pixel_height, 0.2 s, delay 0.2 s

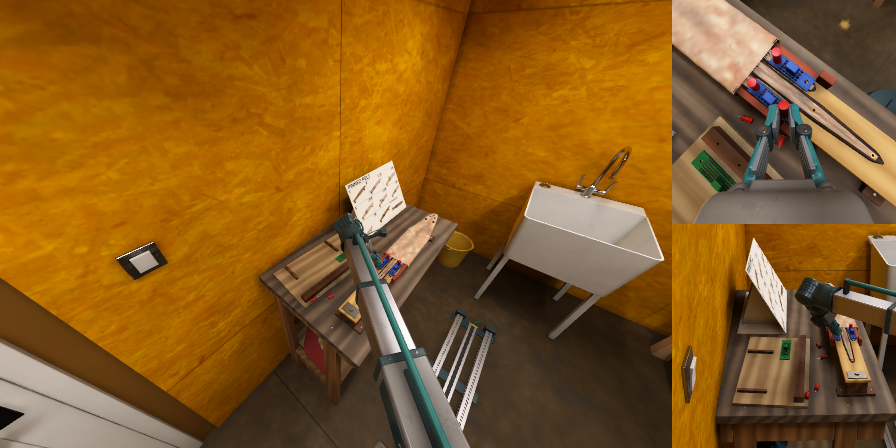R 173 683 628, 60 80 -2, -1 -1 -100, 11. Base. Camera 789, 0 62 79, 100 0 0

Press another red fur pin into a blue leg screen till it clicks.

R378259102500500501489 B500500500
